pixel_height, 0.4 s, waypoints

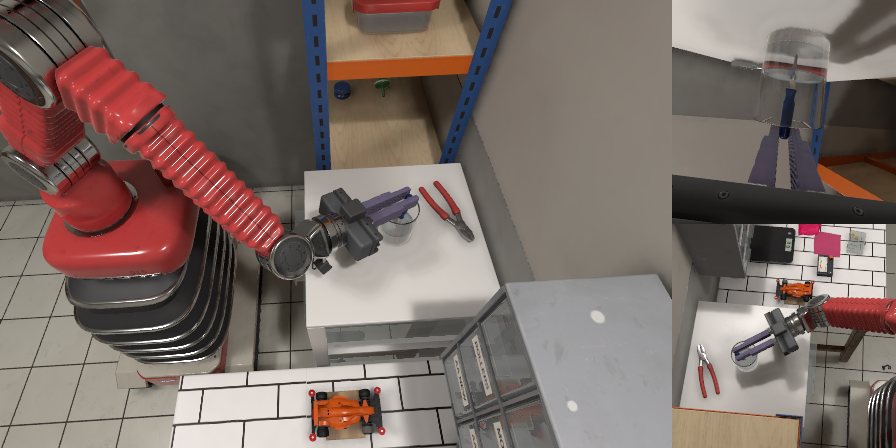R 131 582 437, 82 19 54, -55 0 84, 14. Camera 874, -1 84 54, 100 2 0

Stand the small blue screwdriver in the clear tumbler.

R406199288500500500486
